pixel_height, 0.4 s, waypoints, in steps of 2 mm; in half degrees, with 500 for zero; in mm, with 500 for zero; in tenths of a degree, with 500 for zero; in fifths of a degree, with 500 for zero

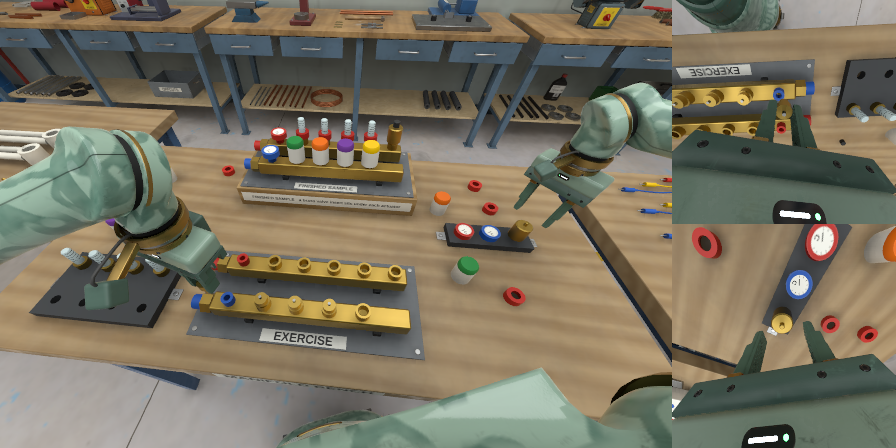R 422 398 367, -1 100 0, -56 0 83, 52. L -206 358 186, -2 100 0, -93 -2 36, 21. Base. Head -14 50. Camera 1381, 0 77 64, 100 0 0

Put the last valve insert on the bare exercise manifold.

R533211492500500500500 L296287510501500500480 B500500500
